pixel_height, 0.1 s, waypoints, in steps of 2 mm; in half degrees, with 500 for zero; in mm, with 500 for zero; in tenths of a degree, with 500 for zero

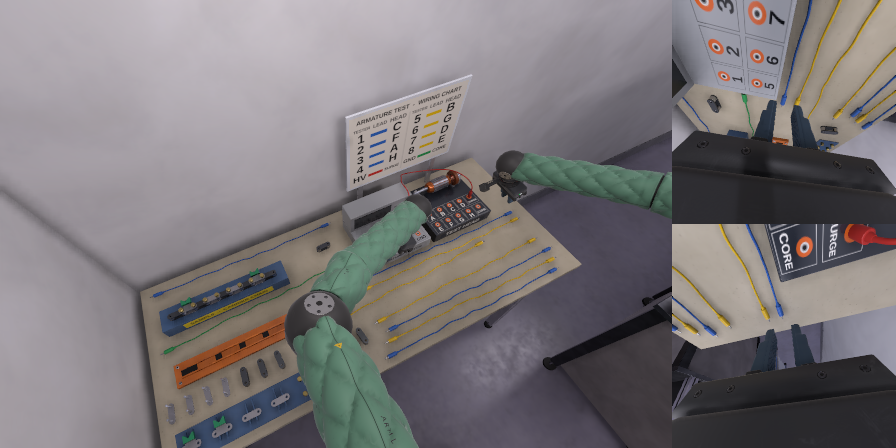R 581 945 757, 34 93 15, -40 0 92, 22. L 128 953 538, -34 93 -15, 41 0 -91, 22. Base. Camera 1867, -3 82 57, 100 4 0

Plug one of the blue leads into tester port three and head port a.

R507200454507488487500 L381258451494512514500 B500500501
